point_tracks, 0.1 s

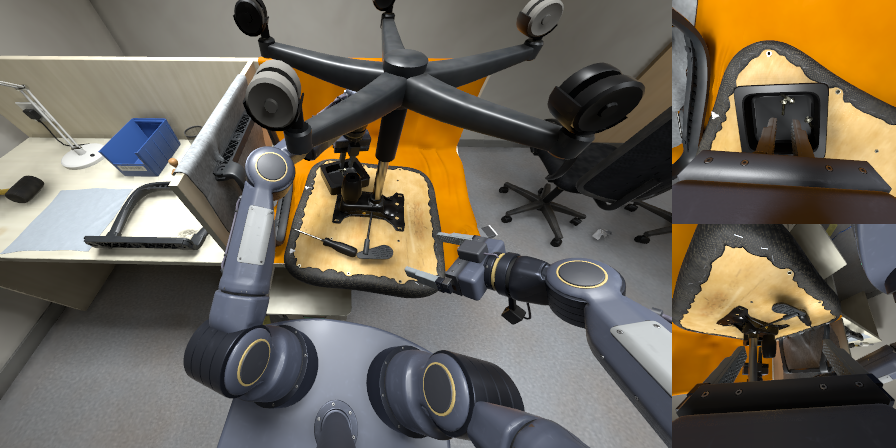R 196 64 474, -54 -11 83, -73 56 -40, 110. L 35 -206 769, -12 49 86, 97 -13 21, 20. Base. Head 9 54. Camera 648, 0 -58 -81
0: (491.1, 269.1, 0.374)
1: (443.9, 235.3, 0.500)
2: (409.2, 273.1, 0.448)
10: (351.5, 133.7, 0.665)
11: (350.9, 162.5, 0.773)
12: (339.6, 163.4, 0.765)
base: (0.000, 0.000, 0.000)
head: (0.151, 0.951)

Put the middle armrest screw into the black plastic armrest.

0: (491.2, 269.2, 0.374)
1: (444.0, 235.3, 0.500)
2: (409.3, 273.1, 0.449)
10: (349.7, 137.5, 0.679)
11: (348.8, 165.4, 0.786)
12: (338.8, 166.2, 0.779)
head: (0.149, 0.951)
